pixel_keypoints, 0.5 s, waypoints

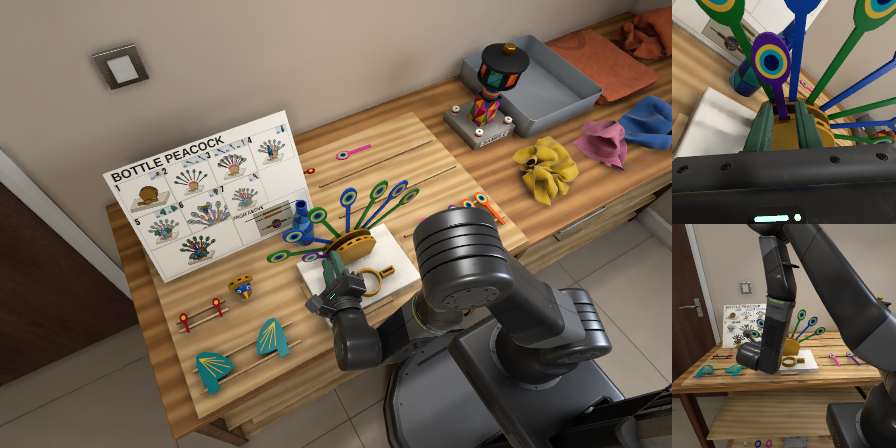R -11 84 920, -22 -69 69, 58 -66 -48, 23. Base. Camera 944, 2 -53 -85

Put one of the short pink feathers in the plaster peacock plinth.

R542588461529550487540530491 B500500500
